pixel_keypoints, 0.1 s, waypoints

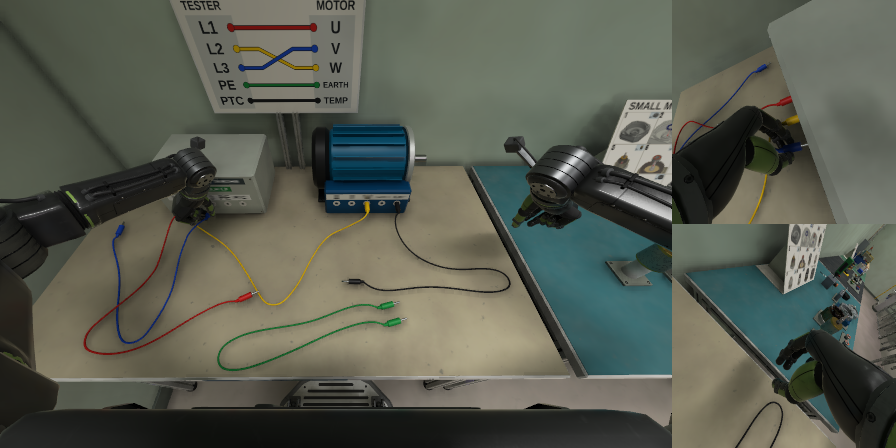R 438 -7 568, -2 56 83, 95 -23 19, 21, tips 15 29 124, 24 65 125, 7 65 125, -10 40 66, -22 39 60. L -369 -29 698, 15 40 90, 97 -22 -7, 7, tips 14 -35 124, 24 -56 126, 6 -56 125, -10 -43 56, -22 -42 51. Base. Head 0 52. Camera 584, 0 -62 -79

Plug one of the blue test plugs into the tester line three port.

R726441501677497500694490502t499499501i500500500m500500500r500501499l500500500 L338456488372486491367488491t503479492i498512495m499511495r500500500l500500500 B500500499 E502497
